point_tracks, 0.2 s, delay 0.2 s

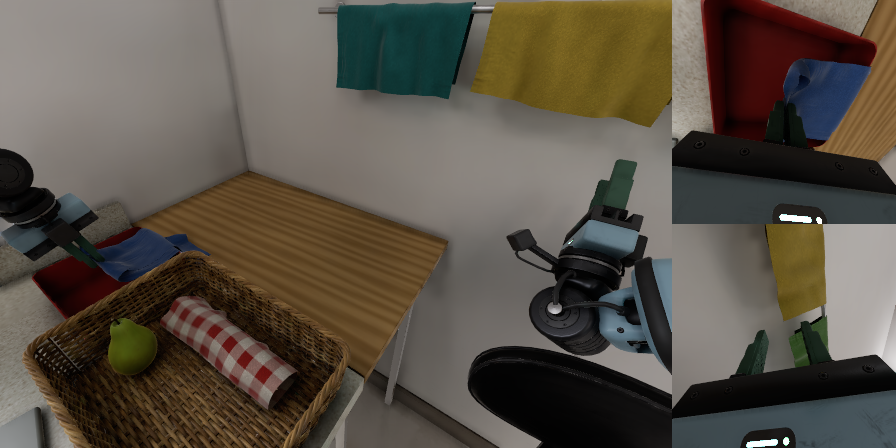R 386 -61 414, 44 -88 19, -35 -36 -86, 45. L -470 68 579, 14 68 72, 55 -65 52, 4. Base. Head 10 35. Camera 1392, 0 -82 -57
0: (588.7, 256.7, 0.392)
1: (603.5, 189.7, 0.442)
2: (624.7, 166.9, 0.386)
10: (40.1, 214.6, 0.493)
11: (98.4, 253.8, 0.585)
12: (86.4, 262.6, 0.573)
base: (0.000, 0.000, 0.000)
head: (0.173, 0.610)

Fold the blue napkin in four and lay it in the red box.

0: (588.6, 256.6, 0.392)
1: (603.4, 189.5, 0.442)
2: (624.6, 166.7, 0.386)
10: (34.9, 224.2, 0.491)
11: (92.9, 262.8, 0.583)
12: (81.8, 270.9, 0.571)
head: (0.172, 0.607)
